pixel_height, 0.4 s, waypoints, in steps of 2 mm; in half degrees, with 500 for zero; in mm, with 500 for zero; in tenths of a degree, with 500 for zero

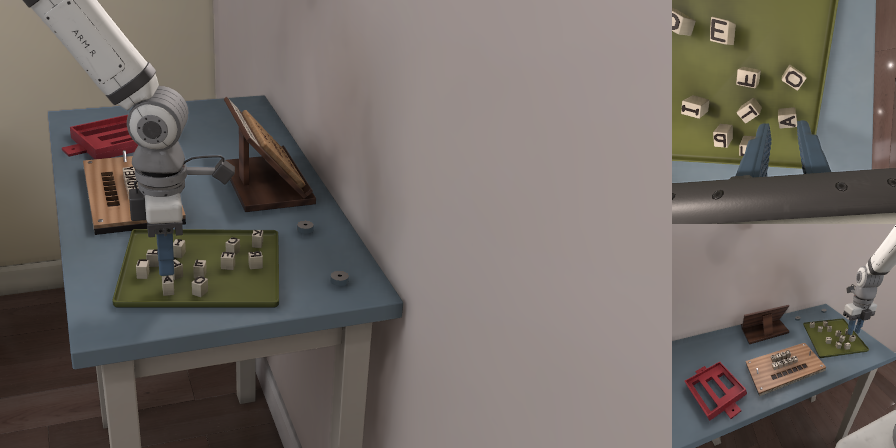R -217 679 1067, -1 100 1, 22 1 -97, 26. Base. Camera 1596, 2 49 87, 100 -5 0

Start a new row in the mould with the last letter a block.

R167278444499499500500
